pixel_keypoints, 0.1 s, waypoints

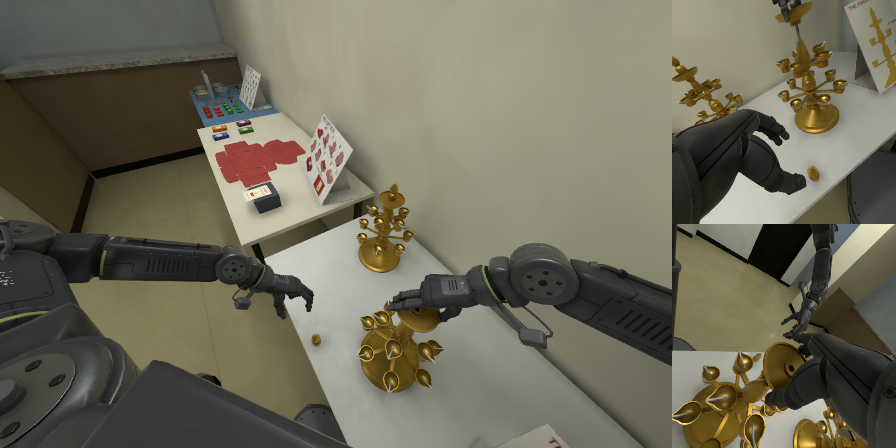R 177 181 441, -7 71 71, -97 -20 11, 79, tips 13 16 106, 21 114 89, 1 101 103, -8 28 57, -16 29 51. L -102 219 567, 13 88 45, -93 26 -25, 50, tips 13 -8 105, 20 -70 105, 5 -71 105, -8 -34 55, -18 -33 50. Base. Camera 1492, 0 -70 -72

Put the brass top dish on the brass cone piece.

R611597527607648526565633522t498513498i500501499m501487504r500501499l501500500 L448572500443636498473620500t500500500i500500500m500501500l500500500 B500500500
